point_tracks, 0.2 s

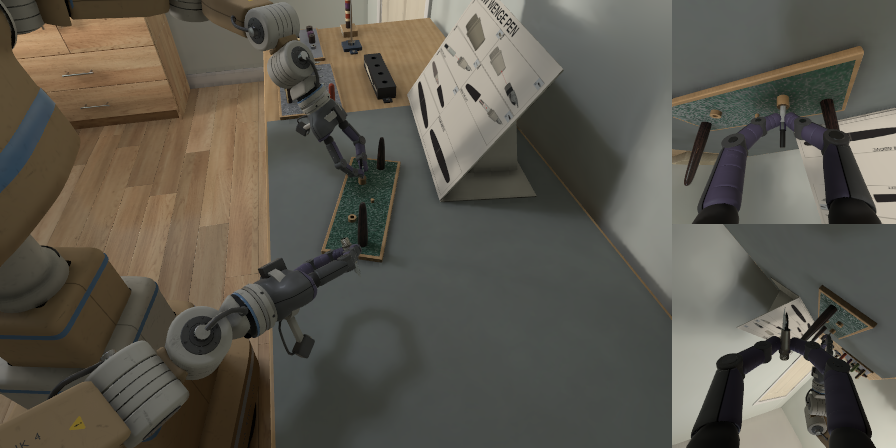R 16 41 577, 71 -38 59, -59 13 79, 7, tips 0 -11 146, 0 12 145. L 50 -113 813, 56 74 37, 48 -65 59, 0, tips 0 8 145, 0 -9 146. Base. Camera 560, -5 -69 -72
0: (280.3, 291.9, 0.505)
1: (352.3, 251.1, 0.566)
2: (340.9, 252.5, 0.587)
3: (0.000, -0.011, 0.146)
4: (0.000, 0.012, 0.145)
10: (326.0, 117.6, 0.769)
11: (362.0, 164.4, 0.819)
12: (357.6, 170.2, 0.807)
13: (0.000, 0.008, 0.145)
14: (0.000, -0.009, 0.146)
base: (0.000, 0.000, 0.000)

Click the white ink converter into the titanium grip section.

0: (280.3, 291.9, 0.505)
1: (350.8, 251.2, 0.569)
2: (342.2, 252.2, 0.585)
3: (0.000, 0.011, 0.134)
4: (0.000, -0.015, 0.131)
10: (325.7, 113.2, 0.763)
11: (361.9, 160.7, 0.813)
12: (357.5, 166.3, 0.801)
13: (0.000, -0.018, 0.129)
14: (0.000, 0.029, 0.119)
